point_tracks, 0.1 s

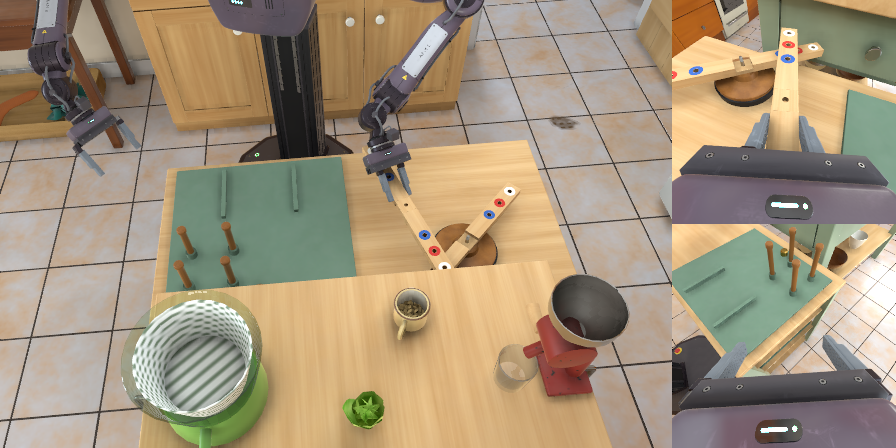R -560 -170 1461, 57 76 31, -58 64 -50, 110. L 162 -77 1465, 34 94 5, -92 34 -19, 40. Camera 1268, -3 -58 -82
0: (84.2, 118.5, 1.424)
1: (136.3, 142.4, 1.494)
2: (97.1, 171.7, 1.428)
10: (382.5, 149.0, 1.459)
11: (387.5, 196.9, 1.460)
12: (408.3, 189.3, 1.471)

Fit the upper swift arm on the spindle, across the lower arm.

0: (84.1, 118.5, 1.424)
1: (136.2, 142.4, 1.494)
2: (97.0, 171.7, 1.428)
10: (389.0, 159.5, 1.435)
11: (401.9, 206.3, 1.437)
12: (417.8, 197.7, 1.451)
